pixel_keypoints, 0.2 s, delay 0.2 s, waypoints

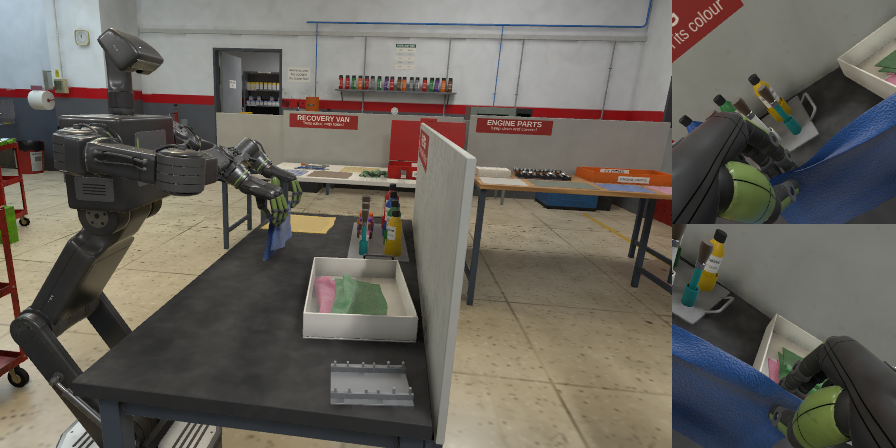R -169 -10 1263, 20 93 32, 98 -16 -14, 0, tips 15 41 123, 19 57 126, 4 56 125, -12 50 122, -27 52 110. L -153 -64 1463, 18 97 14, -98 16 14, 2, tips 16 -43 123, 22 -59 125, 4 -60 125, -13 -55 122, -28 -56 109. Base. Camera 481, 4 -97 -25

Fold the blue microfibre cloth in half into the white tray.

R430432443439497444443496445t503525488i501480492m501492497r500500500l500501500 L445413452451471453455470453t502476488i498517493m501508496r500501500l500500500 B500500500
